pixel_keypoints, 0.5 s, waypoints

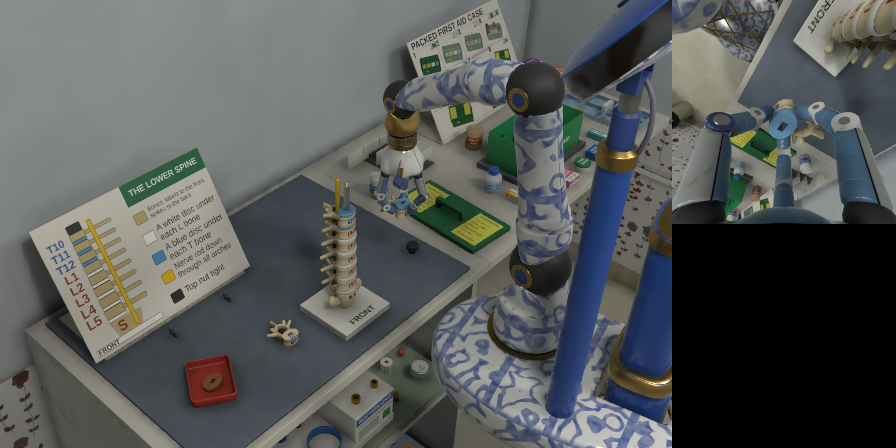R 141 -40 1816, 5 81 58, -78 -33 52, 28, tips 0 -22 146, 20 11 146, -19 10 147. Base. Camera 2102, -1 -79 -61

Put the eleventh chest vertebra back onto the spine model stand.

R559324452567407456554400452t500508497i489494495m511493495 B500500500
